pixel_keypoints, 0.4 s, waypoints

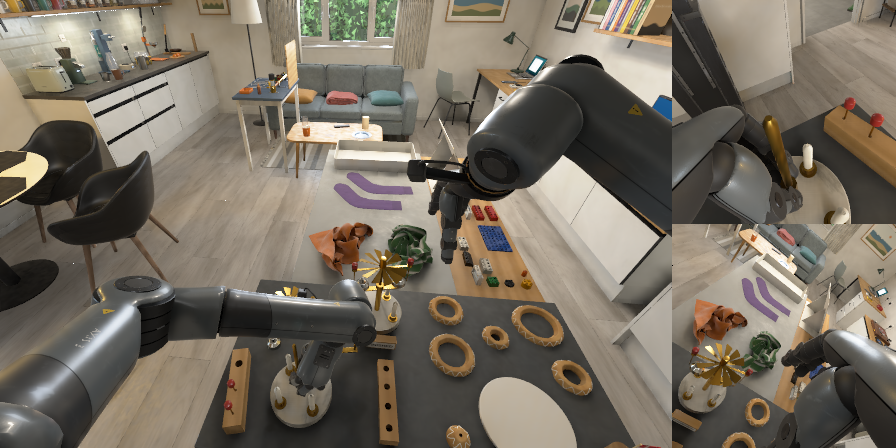R 174 9 488, 0 79 62, 17 -61 78, 96, tips 17 -13 122, 29 106 123, 6 107 125, -18 107 121. L -83 329 670, -37 53 76, 21 -75 63, 9, tips 17 -31 123, 24 -56 124, 6 -58 125, -14 -43 56. Base. Camera 792, 0 -79 -62

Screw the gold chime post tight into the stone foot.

R624406501 L457719471465713492457722511t506467485i499516493m500520488r500500500 B500500500
